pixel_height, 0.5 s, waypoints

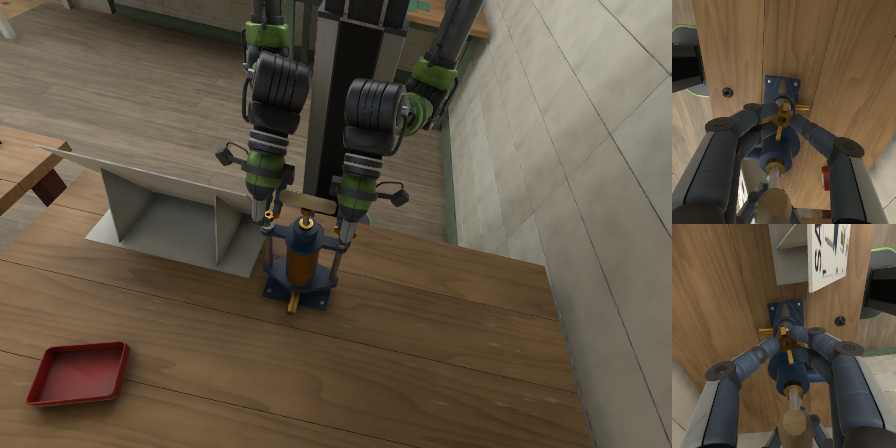R -60 484 383, 0 100 0, 22 0 98, 11, tips 0 -13 145, 12 15 147, -12 15 146. L 86 485 356, 0 100 0, -15 0 -99, 11, tips 0 15 145, 12 -14 147, -12 -13 146. Base. Camera 742, 11 79 61, 99 -14 0

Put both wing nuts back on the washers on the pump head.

R266215256506500502489t500507497i500493498m500495499 L343235247504500499489t500493498i500508497m500506498 B500500500
